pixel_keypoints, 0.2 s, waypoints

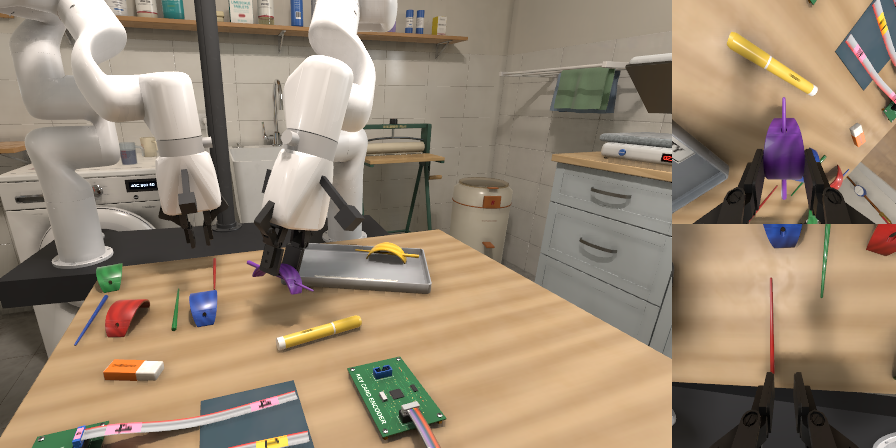R -260 16 704, 7 94 34, -95 17 -27, 20. L -77 47 542, -25 96 9, -52 -5 -85, 39. Camera 309, 0 -95 -32

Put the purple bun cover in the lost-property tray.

R367416540385505533364509534 L494421537477538581484536520
